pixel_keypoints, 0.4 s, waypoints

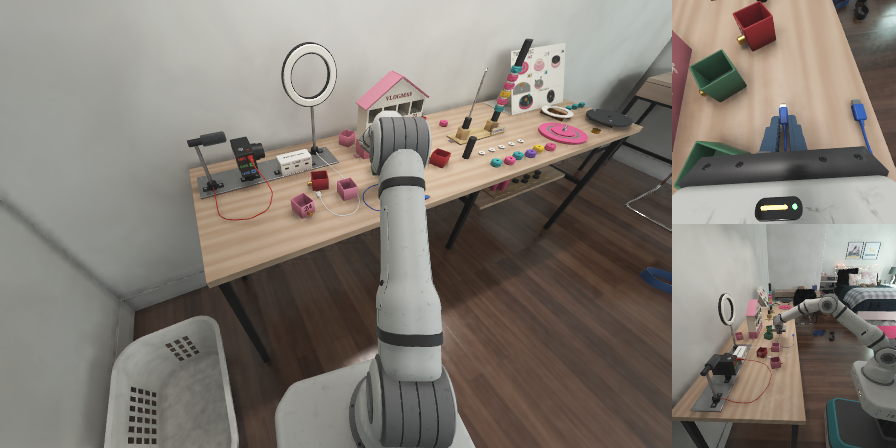R 248 -187 983, 60 33 73, 39 67 -63, 12. Camera 608, 0 -70 -72

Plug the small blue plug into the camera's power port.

R544355370554386389559390396
